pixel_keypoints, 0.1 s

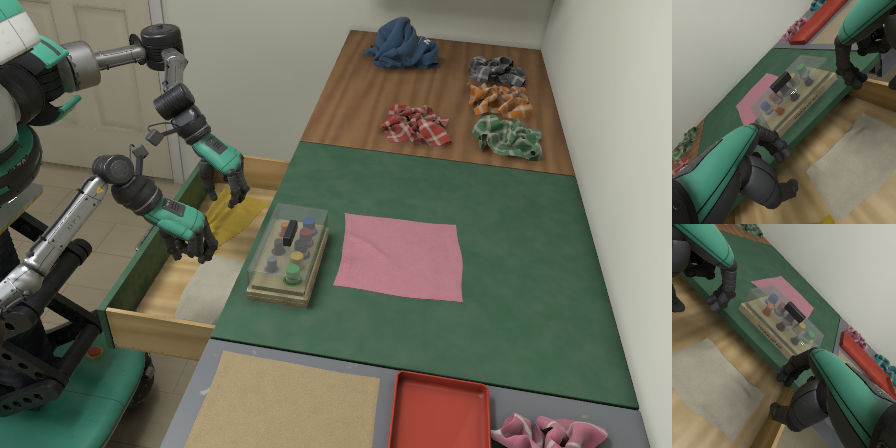R -276 57 1125, -5 79 61, 100 2 6, 30, tips 15 24 125, 23 70 126, 6 70 125, -10 40 66, -21 39 59. L -240 -55 1274, -4 79 61, -93 -25 27, 31, tips 15 -24 124, 24 -70 125, 6 -70 126, -10 -40 66, -21 -39 60. Base. Camera 1643, 5 -79 -60

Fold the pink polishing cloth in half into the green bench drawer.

R348458492334536492376537493t500484500i500515500m500515500r500500500l501500500 L385379493373447497406460490t500516500i500484500m500484500r500500499l500500500 B500500500
